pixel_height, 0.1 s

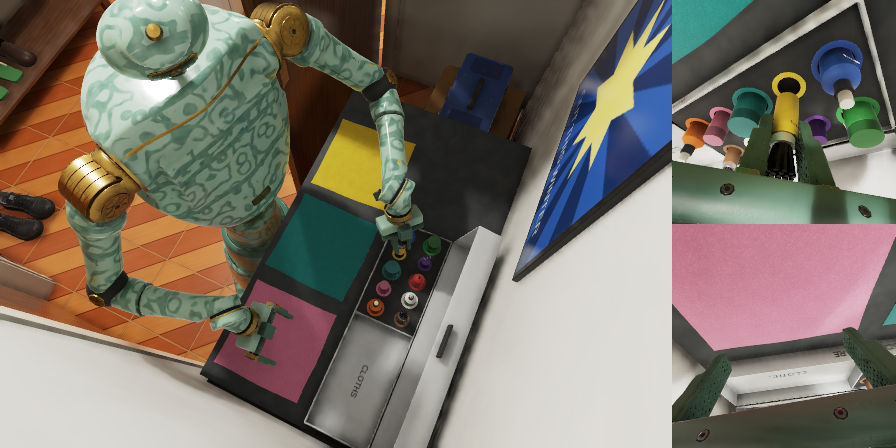R -198 1207 161, 45 88 -16, 33 1 94, 110. L 122 1203 401, 12 93 -35, 94 1 34, 23. Base. Camera 1299, -4 93 36, 100 5 0

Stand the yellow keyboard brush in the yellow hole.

R278338092 L400246086500500500497
